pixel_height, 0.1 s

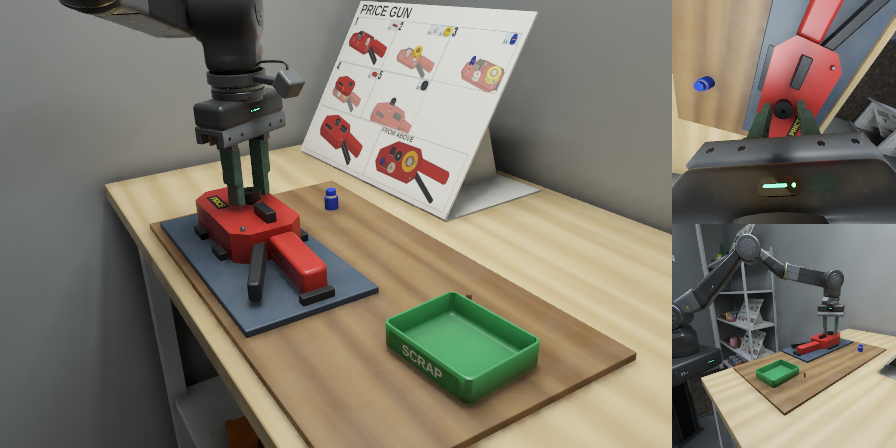R -124 270 722, 0 100 0, -57 0 -82, 36. Camera 347, -2 41 91, 100 5 0

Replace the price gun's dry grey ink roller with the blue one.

R248190075500555500464
